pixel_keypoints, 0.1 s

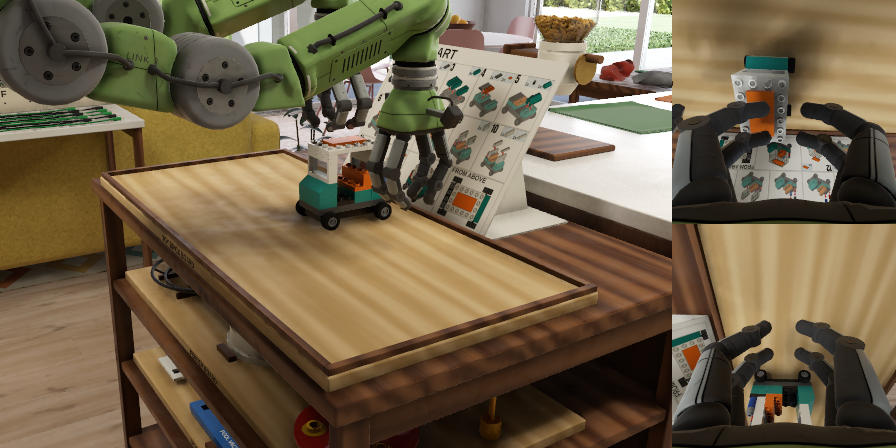R 101 -42 1020, -1 94 34, -83 18 -53, 26, tips 19 -21 147, 18 21 147, -18 20 146, -18 -21 147. L -4 -150 1158, -1 94 34, -54 -29 79, 30, tips 18 24 131, 18 -22 131, -18 -22 131, -18 22 131. Base. Camera 404, 1 -94 -34

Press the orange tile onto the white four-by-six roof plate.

R574327501582450499559457502t500501500i500500500m500500500r500500500 L476249531469356528483365532t500499500i500499500m500500500r500500500 B500500500
